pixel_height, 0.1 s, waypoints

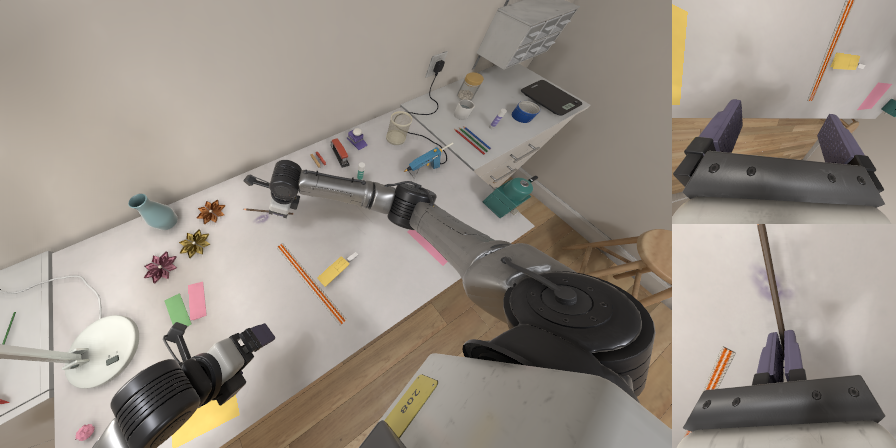R -180 619 369, -31 95 4, 13 0 99, 7. L -175 517 -21, 31 90 29, 67 -43 61, 94. Base. Camera 673, 0 89 46, 100 0 0

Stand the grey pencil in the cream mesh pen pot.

R289188114500481485493 L248350157 B500500500
